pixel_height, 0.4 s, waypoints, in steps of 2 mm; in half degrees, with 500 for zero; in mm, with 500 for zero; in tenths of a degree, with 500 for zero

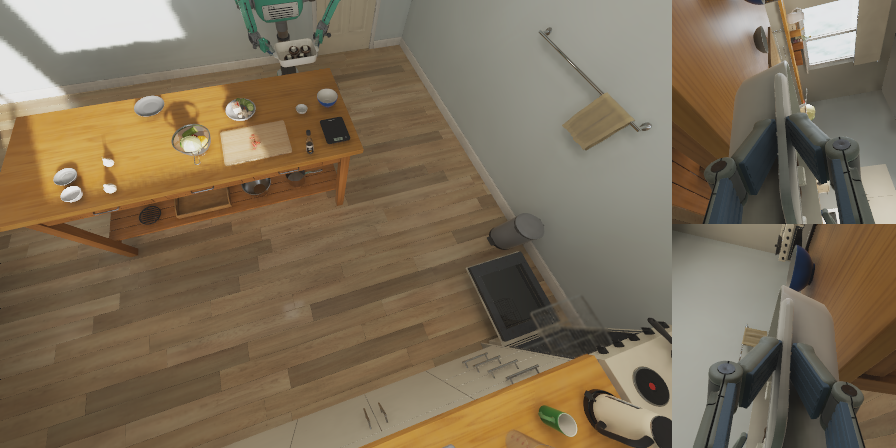R -430 1108 1830, 72 5 -69, -3 100 3, 8. L -109 1108 1934, -18 5 -98, -1 -100 -5, 8. Base. Camera 2128, 4 93 37, 100 -4 0

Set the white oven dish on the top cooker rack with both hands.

R272051511500500499494 L316044511499499500493 B500622499
